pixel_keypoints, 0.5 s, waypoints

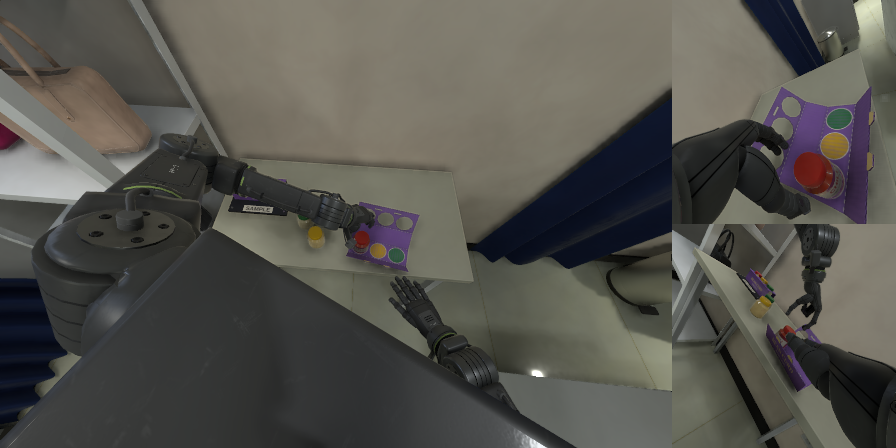R 186 236 616, -8 28 96, -35 -91 23, 25, tips 46 87 62, 22 121 81, 3 129 86, -15 122 82, -33 103 71. L 71 19 703, 0 49 87, -82 51 -28, 60, tips 12 -3 105, 20 -76 106, 6 -76 106, -8 -34 55, -18 -33 49. Base. Head 30 61. Camera 1490, 0 -49 -87

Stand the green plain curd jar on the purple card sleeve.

R589637500573645498564616501t500499500i500500500m500500500r500500500l500500500 L482446526481496515488468529t500500500i500500500m500500500r500500500l501500501 B500500500
